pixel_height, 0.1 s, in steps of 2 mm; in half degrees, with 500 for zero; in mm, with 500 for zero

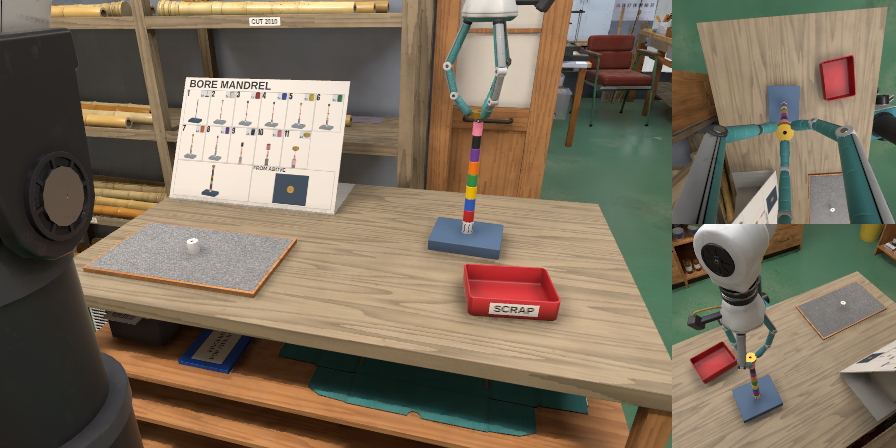R 243 194 839, 0 100 0, -77 0 -63, 23, tips 0 -17 198, 16 8 199, -15 10 198. Camera 1210, -1 43 90, 100 2 0

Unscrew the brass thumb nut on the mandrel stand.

R478109509500430500485t500523491i466482484m531483485
